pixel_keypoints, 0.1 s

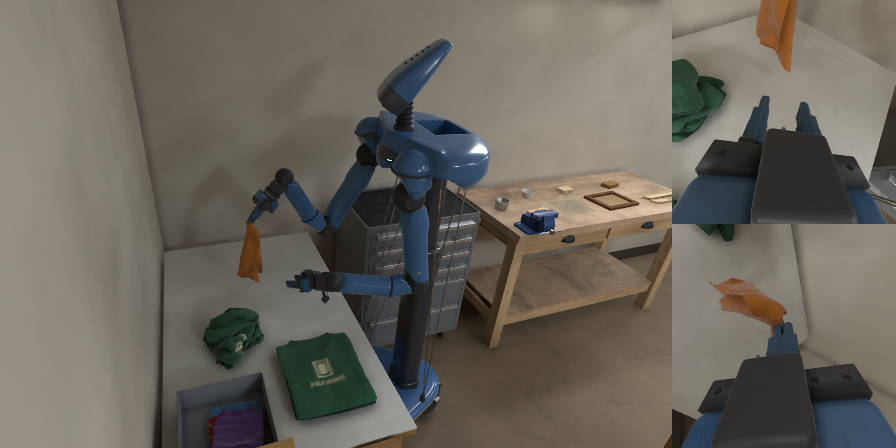R -346 -19 1774, -63 75 22, -74 -48 -47, 2. L -174 233 1759, -74 7 67, 60 -37 71, 40. Base. Camera 1206, 3 -88 -48

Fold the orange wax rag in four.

R433459500419494502412489498 L477584500 B500500500
